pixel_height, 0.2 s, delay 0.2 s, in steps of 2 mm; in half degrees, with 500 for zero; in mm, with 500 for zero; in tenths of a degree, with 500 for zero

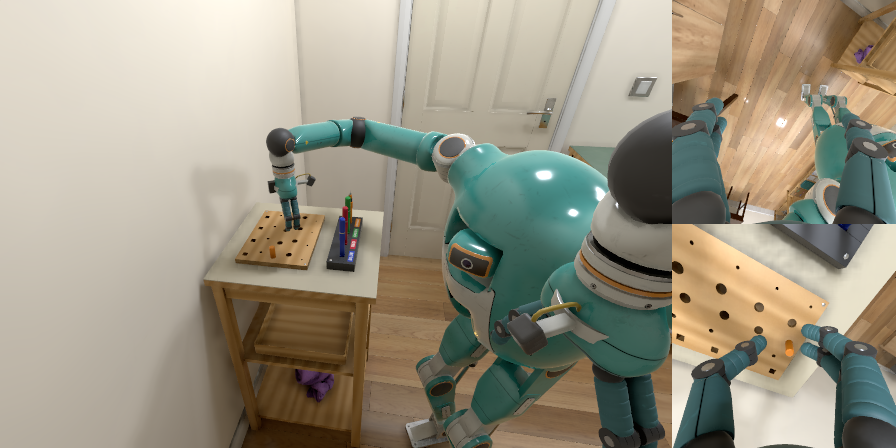R -139 549 843, 1 100 -1, 35 -1 -94, 38, tips 0 -28 146, 12 27 147, -12 27 146. L 203 322 187, 0 100 0, -26 0 97, 126, tips 0 75 145, 12 -74 147, -12 -74 147. Base. Camera 1525, 0 55 83, 100 1 0

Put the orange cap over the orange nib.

R270237467500500501501t500500500i500500500m500501500 L551394601500500500500 B500500500
